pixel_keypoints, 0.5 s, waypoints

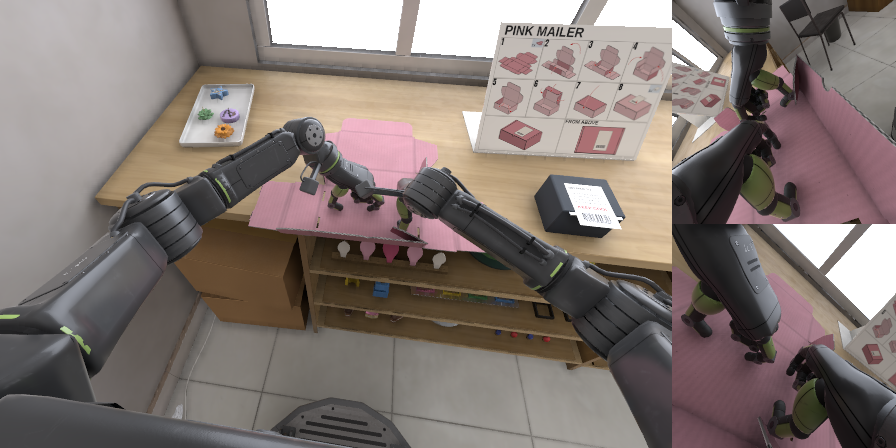R 146 -16 712, 0 60 80, 14 -79 59, 25, tips 17 19 106, 16 74 107, 6 44 74, -10 40 66, -22 39 60. L 44 -32 735, 1 59 81, -100 -3 3, 34, tips 15 -13 110, 15 -81 111, 6 -44 74, -10 -40 66, -21 -39 59. Base. Head 8 53. Camera 1369, 0 -60 -80

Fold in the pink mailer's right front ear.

R591410468581484471576456478t502499500i500500500m500500500r500500500l500499500 L521434524503487518529489521t502500501i497488504m500500499r500500500l500500500 B501500500 E500499
